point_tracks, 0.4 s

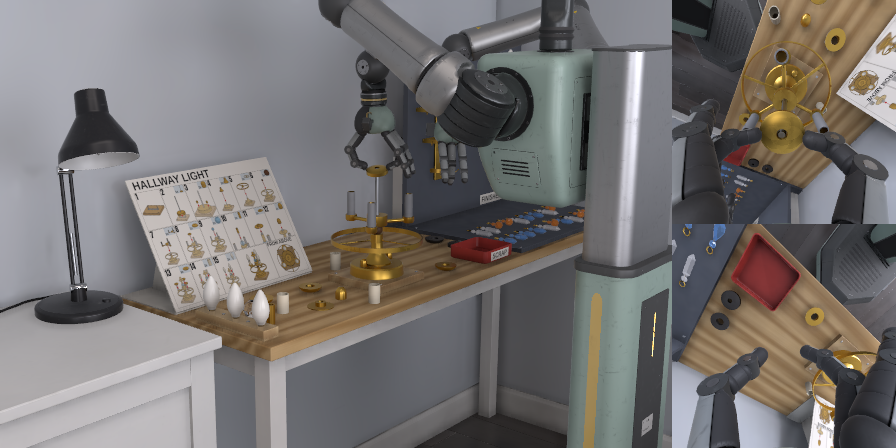R 277 -118 2355, 0 97 23, 3 23 -97, 37, tips 0 -28 145, 23 103 129, 0 27 146, -23 102 129. L 91 -123 2176, 4 97 23, -95 -3 31, 42, tips 0 29 129, 23 -79 145, 0 -31 131, -23 -77 145. Base. Camera 630, 0 -97 -23
0: (448.9, 126.5, 2.327)
1: (446.2, 173.1, 2.382)
2: (449.4, 177.3, 2.327)
3: (0.000, -0.028, 0.145)
4: (0.023, 0.103, 0.129)
5: (0.000, 0.027, 0.146)
6: (-0.023, 0.102, 0.129)
10: (373.4, 115.9, 2.148)
11: (362.1, 168.4, 2.186)
12: (388.4, 168.8, 2.167)
13: (0.000, 0.029, 0.129)
14: (0.023, -0.079, 0.145)
15: (0.000, -0.031, 0.131)
16: (-0.023, -0.077, 0.145)
base: (0.000, 0.000, 0.000)

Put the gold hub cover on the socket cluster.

0: (448.7, 126.5, 2.327)
1: (446.1, 173.1, 2.382)
2: (449.3, 177.3, 2.327)
4: (0.023, 0.102, 0.129)
5: (0.000, 0.026, 0.146)
10: (368.6, 136.8, 2.127)
11: (364.9, 184.7, 2.191)
12: (384.0, 185.0, 2.177)
13: (0.000, 0.023, 0.127)
15: (0.000, -0.018, 0.127)
